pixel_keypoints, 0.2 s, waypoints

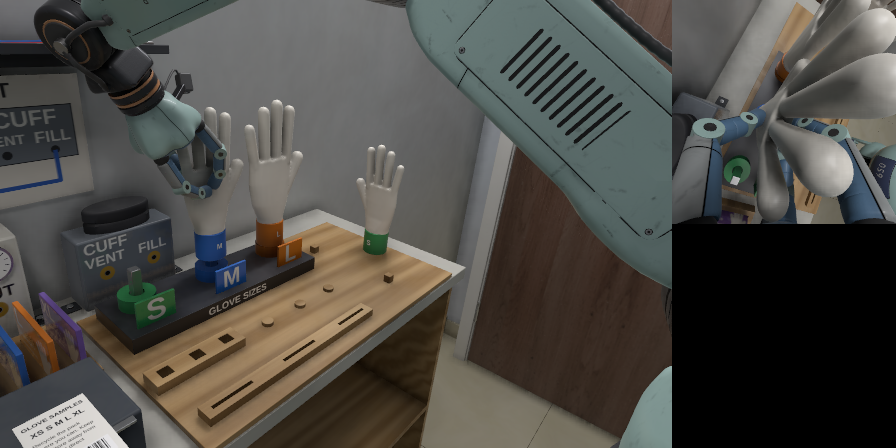R -190 -57 672, 30 62 72, 75 31 -58, 17, tips 0 -30 147, 8 5 144, -7 6 145. Camera 424, 7 -91 -40

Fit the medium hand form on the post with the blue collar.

R325362510363448511379460507t500496500i503502500m497502500
